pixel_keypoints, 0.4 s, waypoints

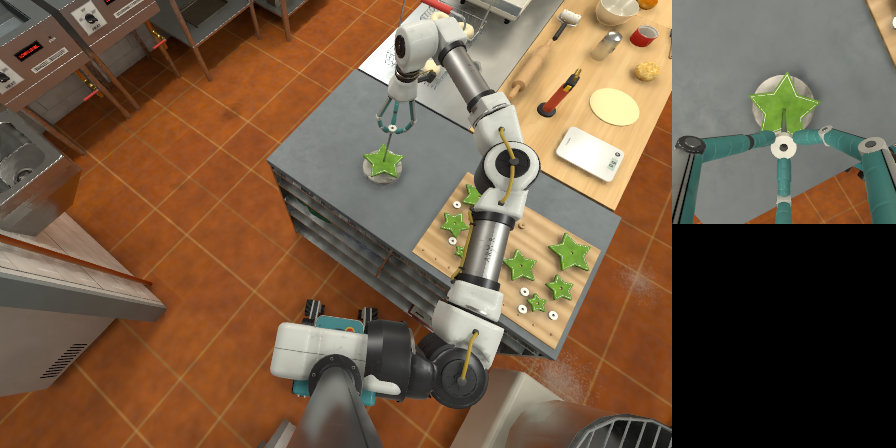R 179 -303 958, 1 37 93, -15 92 -36, 22, tips 0 -17 199, 15 9 199, -15 9 199. Base. Camera 1027, 0 -36 -93

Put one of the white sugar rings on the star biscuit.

R565363613551382599550393609t500505499i493496498m506496498 B500500500
